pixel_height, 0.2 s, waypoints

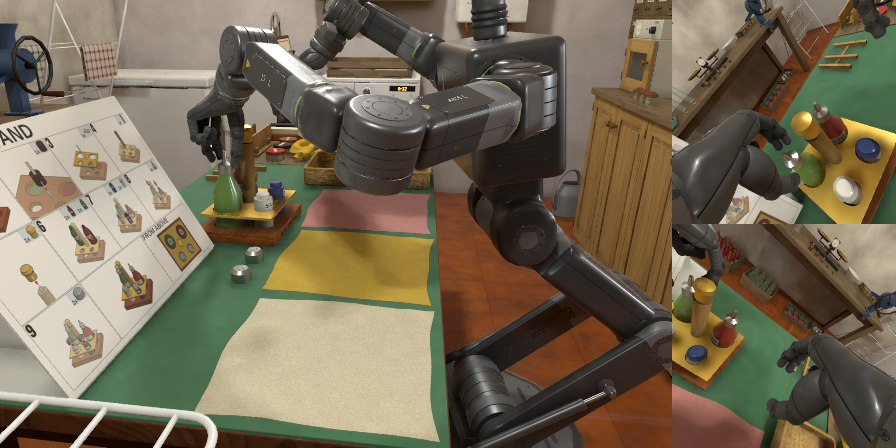R -85 193 1144, 0 100 0, -99 0 14, 46, tips 15 16 124, 24 77 126, 6 77 125, -10 40 66, -22 39 59. L -200 234 947, -1 100 8, 74 7 -67, 40, tips 15 -19 124, 24 -74 126, 6 -74 125, -10 -40 66, -21 -39 60. Base. Camera 385, 0 36 93, 100 0 0

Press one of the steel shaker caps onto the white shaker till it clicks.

R295114192500499500499t500501500i500500500m500499500r500501500l501501499 L223138188498491498502t500500500i500499500m500499500r500500500l500500500
